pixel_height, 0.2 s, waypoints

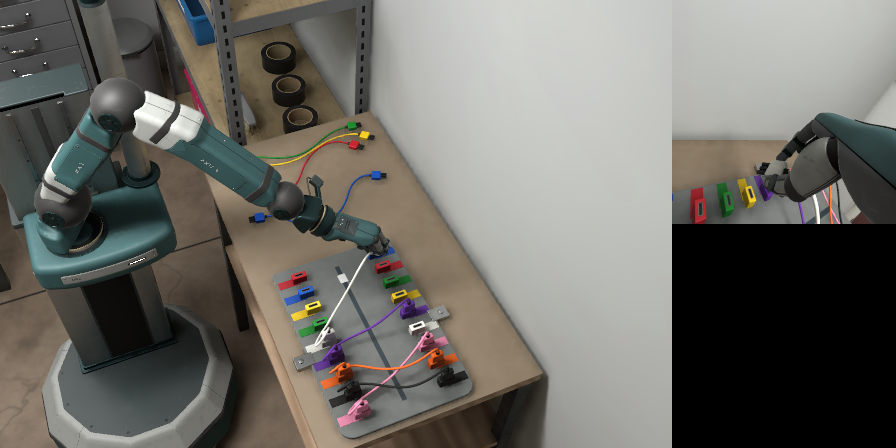R 80 1258 996, 39 91 15, 86 -30 -41, 11, tips 16 28 125, 16 63 126, 7 45 63. Base. Camera 1434, 0 76 65, 100 0 0

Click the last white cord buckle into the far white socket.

R380249186485490505489t501516496i502484495m500500500 B500500500
